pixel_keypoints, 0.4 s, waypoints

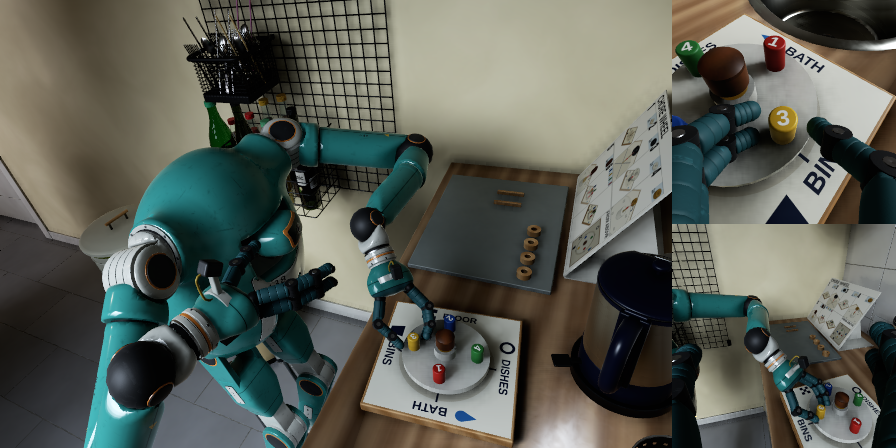R -70 55 663, 63 -48 61, 77 24 -59, 126, tips 0 -75 146, 12 74 147, -12 74 147. L 143 213 880, 34 90 -27, -94 31 -13, 36, tips 0 27 146, 12 -26 147, -12 -27 147. Base. Camera 777, -15 -79 -59

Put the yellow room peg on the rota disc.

R385631500 L551572493558670493588652494t500502500i500497500m500499500 B500500500
